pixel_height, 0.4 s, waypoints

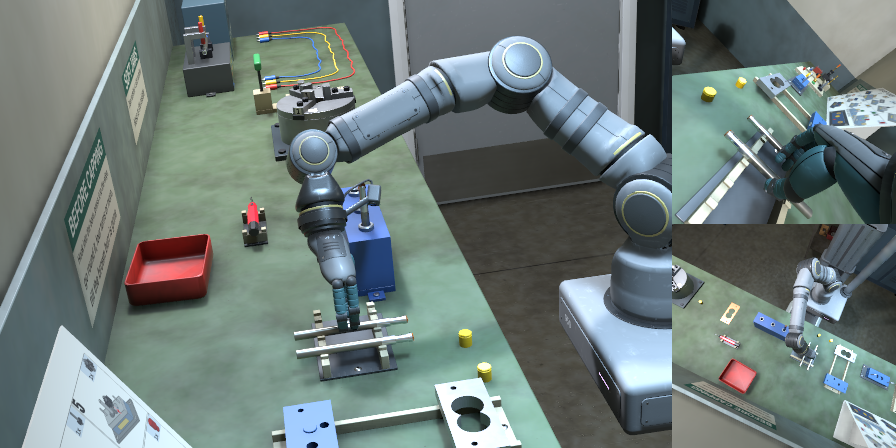R -55 637 1066, 3 100 0, 10 0 -99, 22, tips 13 22 105, 18 57 106, 3 56 106. Base. Camera 685, -5 42 90, 99 11 0

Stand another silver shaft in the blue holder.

R348324034500500500478t500508500i500491500m500491500 B500500500
